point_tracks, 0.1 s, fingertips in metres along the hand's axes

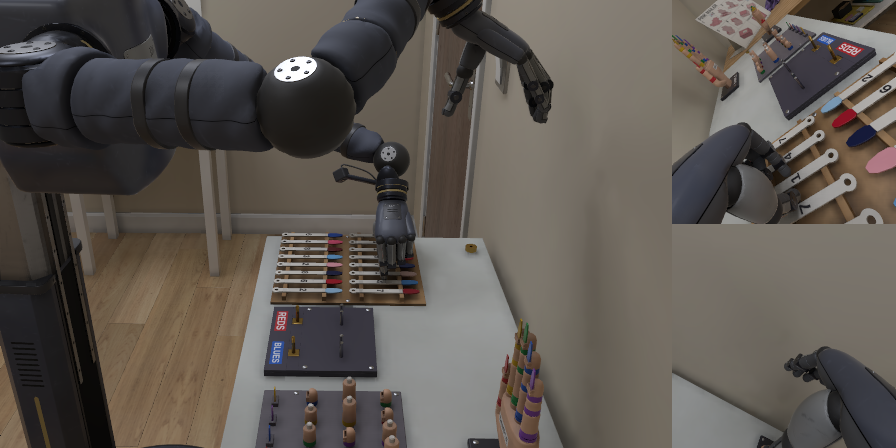R 212 -155 918, 0 89 45, 100 3 -5, 96, tips 15 -12 123, 21 106 124, 4 106 125, -13 107 122, -28 104 102. L 94 92 1330, -1 93 37, 1 -37 93, 7, tips 15 -31 124, 15 -62 126, 6 -44 75, -10 -40 66, -21 -39 60. Camera 699, 0 -89 -45
0: (502.3, 16.6, 0.864)
1: (448.8, 107.0, 0.921)
2: (535.5, 109.0, 0.915)
3 thumb: (0.015, -0.012, 0.123)
4 index: (0.021, 0.106, 0.124)
5 middle: (0.004, 0.106, 0.125)
6 ring: (-0.013, 0.107, 0.122)
7 little: (-0.028, 0.104, 0.102)
10: (385.0, 212.5, 1.286)
11: (382.5, 266.9, 1.342)
12: (383.3, 272.8, 1.318)
13 thumb: (0.015, -0.031, 0.124)
14 index: (0.015, -0.062, 0.126)
15 middle: (0.006, -0.044, 0.075)
16 ring: (-0.010, -0.040, 0.066)
17 little: (-0.021, -0.039, 0.060)

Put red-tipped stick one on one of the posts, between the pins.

0: (502.2, 16.6, 0.864)
1: (448.8, 107.0, 0.921)
2: (535.5, 109.0, 0.915)
10: (385.0, 212.6, 1.286)
11: (382.7, 267.6, 1.339)
12: (383.3, 272.1, 1.321)
13 thumb: (0.015, -0.035, 0.124)
14 index: (0.016, -0.056, 0.126)
15 middle: (0.006, -0.043, 0.075)
16 ring: (-0.011, -0.040, 0.066)
